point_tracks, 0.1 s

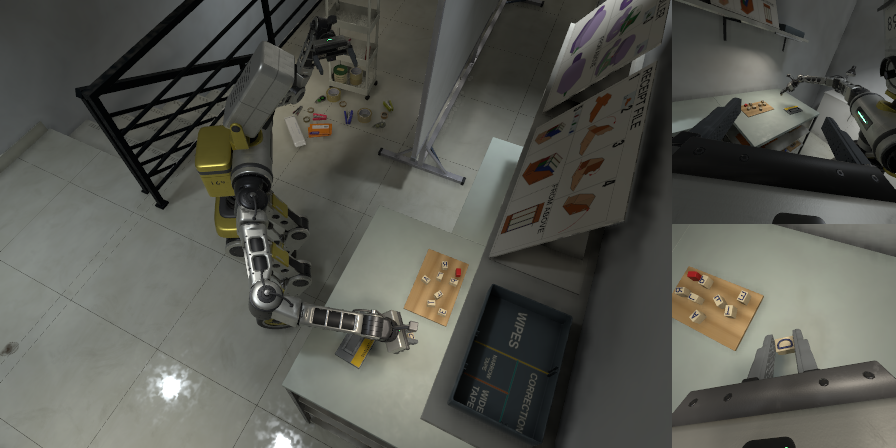R 227 336 1336, 64 31 70, 18 83 -52, 25. L 8 -533 1509, 29 85 -45, -96 26 -14, 110. Base. Camera 1439, -3 -52 -85
0: (388.6, 329.7, 1.251)
1: (408.9, 328.1, 1.347)
2: (412.9, 342.5, 1.324)
10: (327.2, 42.0, 1.563)
11: (318.8, 69.6, 1.501)
12: (355.5, 61.5, 1.518)
base: (0.000, 0.000, 0.000)

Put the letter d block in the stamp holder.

0: (377.9, 336.6, 1.248)
1: (399.2, 333.8, 1.342)
2: (401.9, 339.9, 1.332)
10: (327.1, 42.0, 1.563)
11: (318.8, 69.6, 1.500)
12: (355.5, 61.5, 1.518)
